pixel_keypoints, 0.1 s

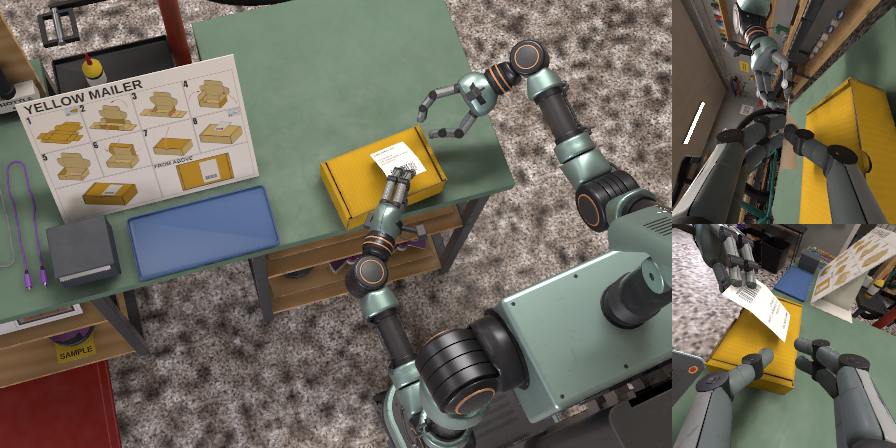R 193 -205 1780, -80 50 34, -55 -84 -5, 22, tips 0 -20 146, 12 19 147, -12 20 147. L 139 -95 1732, 35 -83 42, 17 50 85, 0, tips 0 7 144, 12 -5 146, -12 -5 146. Base. Camera 2583, 4 -34 -94

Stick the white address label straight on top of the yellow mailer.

R640300501595359501586337501t500503500i500498500m500497500 L547495504567425504566417504t500483491i500516492m500517491 B500500500
